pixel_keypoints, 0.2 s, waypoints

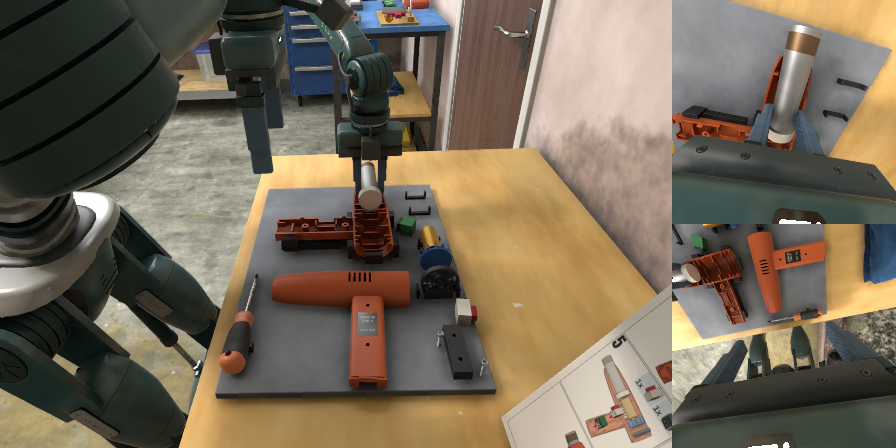R -77 -99 511, 4 82 57, 1 57 -82, 110. L 63 -70 838, 4 82 57, 100 -3 -3, 31. Base. Camera 497, -4 -82 -57

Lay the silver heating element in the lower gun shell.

R418204500 L532356502544445502521446502 B500500500
